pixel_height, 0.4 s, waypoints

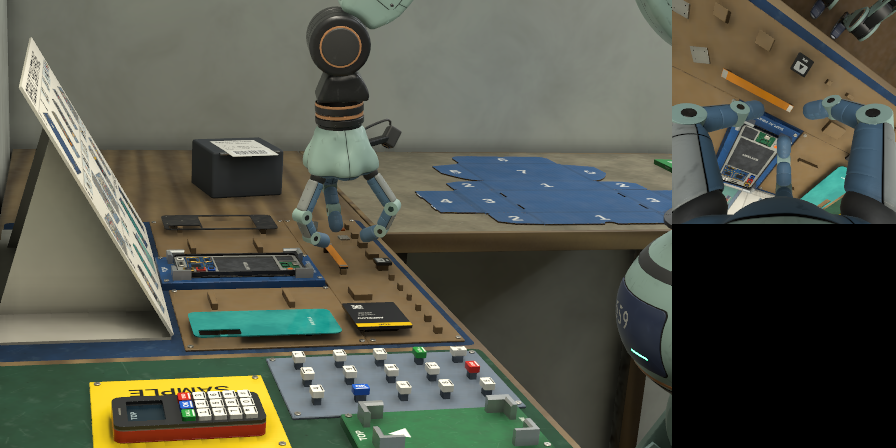R 30 390 1361, 8 99 9, 23 6 -97, 47, tips 0 -32 135, 27 16 133, -28 16 134. Base. Camera 435, 1 26 96, 100 -6 0

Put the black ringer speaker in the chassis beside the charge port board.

R380241037492501508482t500508498i492494500m509495499
